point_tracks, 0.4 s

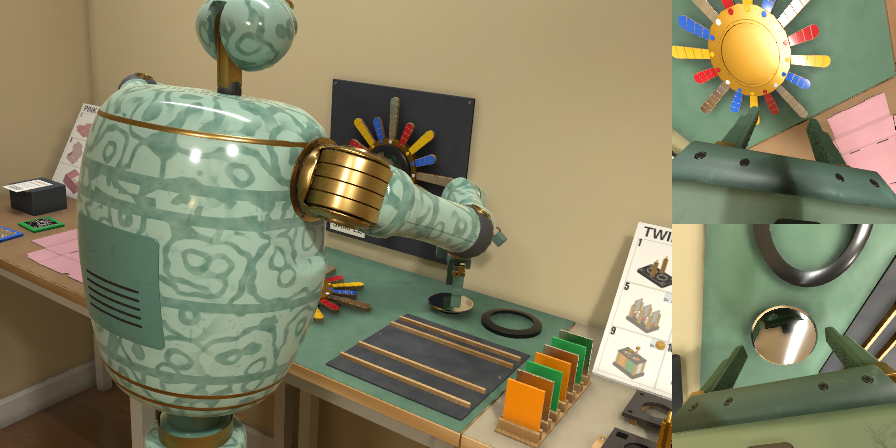R 257 145 1594, -5 94 32, -7 32 -94, 110. L -163 17 1644, -4 95 32, -99 1 -16, 67. Base. Camera 667, 5 -95 -31
0: (458.0, 237.7, 1.555)
1: (449.9, 277.5, 1.655)
2: (454.9, 301.6, 1.533)
10: (263.4, 179.5, 1.606)
11: (243.3, 231.0, 1.637)
12: (282.1, 230.5, 1.651)
base: (0.000, 0.000, 0.000)

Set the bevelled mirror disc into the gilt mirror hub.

0: (457.9, 237.7, 1.555)
1: (449.8, 277.5, 1.656)
2: (454.8, 301.6, 1.533)
10: (236.3, 174.0, 1.638)
11: (216.7, 224.4, 1.670)
12: (254.9, 224.3, 1.684)
